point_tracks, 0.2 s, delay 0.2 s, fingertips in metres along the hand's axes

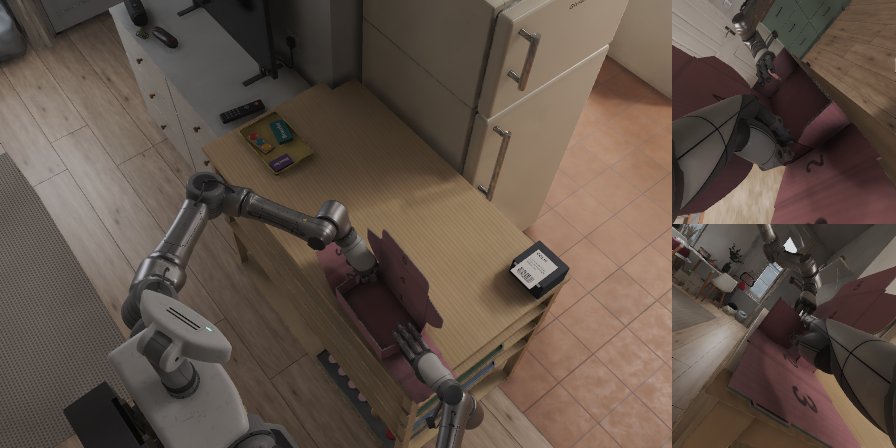R 213 384 1828, -23 2 97, -47 -88 -10, 41, tips 30 104 101, 28 157 101, 5 165 110, -19 156 105. L 84 148 1904, 21 41 89, -60 -66 45, 0, tips 17 -42 134, 26 -56 135, 7 -57 135, -11 -47 60. Base. Camera 2549, -2 -55 -84
0: (427.4, 369.7, 1.711)
1: (416.4, 370.4, 1.831)
2: (406.4, 351.7, 1.825)
3 thumb: (0.030, 0.104, 0.101)
4 index: (0.028, 0.157, 0.101)
5 middle: (0.005, 0.165, 0.110)
6 ring: (-0.019, 0.156, 0.105)
10: (356.5, 259.1, 1.798)
11: (362.0, 271.7, 1.909)
12: (366.3, 276.5, 1.900)
13 thumb: (0.017, -0.042, 0.134)
14 index: (0.026, -0.056, 0.135)
15 middle: (0.007, -0.057, 0.135)
16 ring: (-0.011, -0.047, 0.060)
base: (0.000, 0.000, 0.000)

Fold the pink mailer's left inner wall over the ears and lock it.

0: (427.7, 368.9, 1.718)
1: (420.0, 368.2, 1.839)
2: (409.2, 350.5, 1.833)
3 thumb: (0.031, 0.105, 0.101)
4 index: (0.031, 0.154, 0.105)
5 middle: (0.005, 0.166, 0.110)
6 ring: (-0.021, 0.152, 0.110)
10: (356.6, 259.1, 1.798)
11: (362.1, 271.6, 1.909)
12: (366.3, 276.4, 1.900)
13 thumb: (0.014, -0.053, 0.130)
14 index: (0.024, -0.050, 0.133)
15 middle: (0.007, -0.054, 0.134)
